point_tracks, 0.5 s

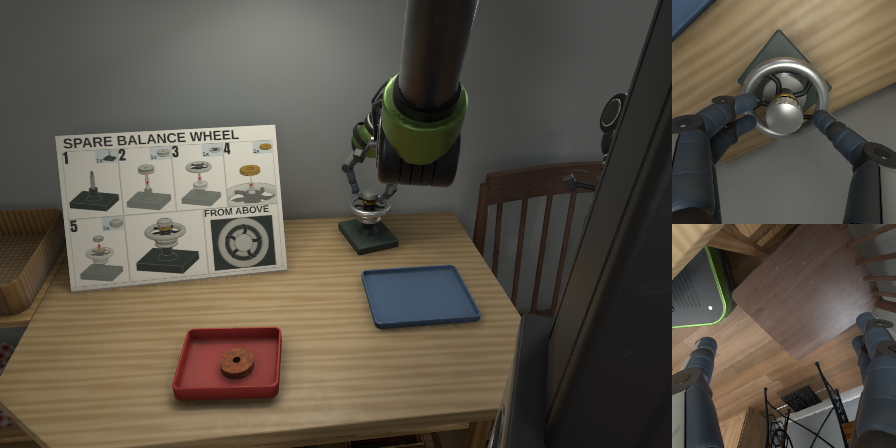R 484 40 933, -2 85 53, 37 -48 79, 126, tips 0 -75 146, 12 74 147, -12 74 147. L 75 -71 1091, 0 85 53, -87 -26 42, 52, tips 0 36 145, 12 -33 146, -12 -34 147. Base. Camera 640, 2 -85 -53
0: (614.3, 187.4, 0.870)
1: (595.9, 266.0, 0.875)
2: (592.9, 225.3, 0.991)
3: (0.000, -0.075, 0.146)
4: (0.012, 0.074, 0.147)
5: (-0.012, 0.074, 0.147)
10: (371.4, 138.6, 1.028)
11: (354.5, 186.4, 1.106)
12: (384.3, 194.2, 1.076)
13: (0.000, 0.036, 0.145)
14: (0.012, -0.033, 0.146)
15: (-0.012, -0.034, 0.147)
base: (0.000, 0.000, 0.000)

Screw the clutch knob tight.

0: (614.2, 187.4, 0.870)
1: (595.9, 266.1, 0.875)
2: (592.8, 225.3, 0.991)
10: (371.7, 138.0, 1.026)
11: (359.1, 191.8, 1.081)
12: (378.0, 187.7, 1.099)
13: (0.000, 0.021, 0.145)
14: (0.012, -0.020, 0.146)
15: (-0.012, -0.020, 0.147)
